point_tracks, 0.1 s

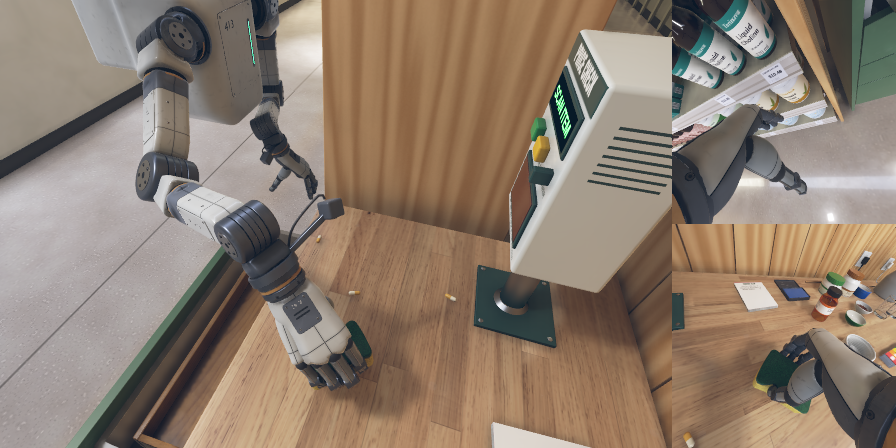R 13 177 517, 30 58 75, 46 60 -65, 49, tips 16 14 125, 21 77 126, 4 77 125, -13 73 122, -28 73 109. L -132 -98 1096, -25 68 69, -97 -15 -19, 96, tips 15 12 123, 21 -106 124, 4 -106 125, -13 -107 122, -28 -104 102. Camera 706, 1 -73 -69
0: (315.3, 314.3, 0.427)
1: (333.2, 328.4, 0.539)
2: (356.3, 368.5, 0.495)
3: (0.016, 0.014, 0.125)
4: (0.021, 0.077, 0.126)
5: (0.004, 0.077, 0.125)
6: (-0.013, 0.073, 0.122)
7: (-0.028, 0.073, 0.109)
10: (298.0, 158.8, 1.012)
11: (271.7, 187.3, 1.084)
12: (309.9, 193.9, 1.107)
13: (0.015, 0.012, 0.123)
14: (0.021, -0.106, 0.124)
15: (0.004, -0.106, 0.125)
16: (-0.013, -0.107, 0.122)
17: (-0.028, -0.104, 0.102)

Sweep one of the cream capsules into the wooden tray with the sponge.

0: (342.1, 295.3, 0.441)
1: (362.3, 311.6, 0.550)
2: (382.7, 339.9, 0.515)
3: (0.015, 0.019, 0.125)
4: (0.021, 0.076, 0.126)
5: (0.004, 0.075, 0.125)
6: (-0.013, 0.071, 0.122)
7: (-0.027, 0.073, 0.109)
